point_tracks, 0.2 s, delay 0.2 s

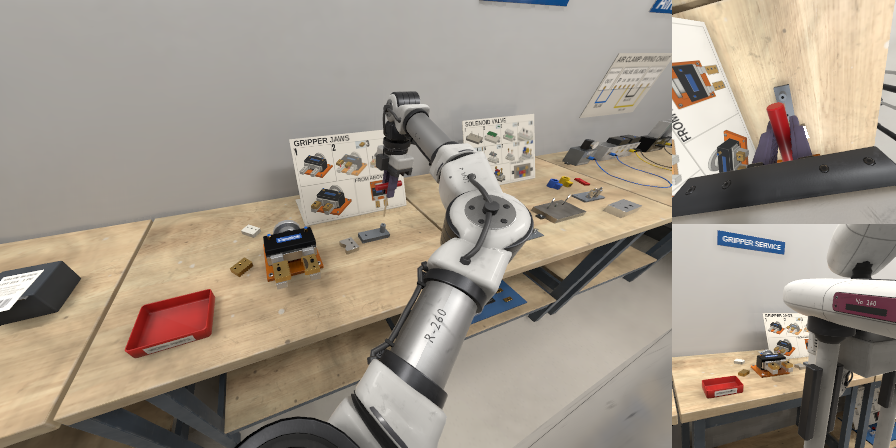R 154 -97 663, -1 79 62, 34 58 -74, 17. Base. Camera 1385, 0 -79 -61
0: (394.1, 150.3, 0.589)
1: (384.0, 187.4, 0.676)
2: (390.4, 193.3, 0.649)
base: (0.000, 0.000, 0.000)

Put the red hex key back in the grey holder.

0: (393.6, 158.0, 0.604)
1: (385.3, 194.6, 0.686)
2: (388.6, 197.9, 0.671)
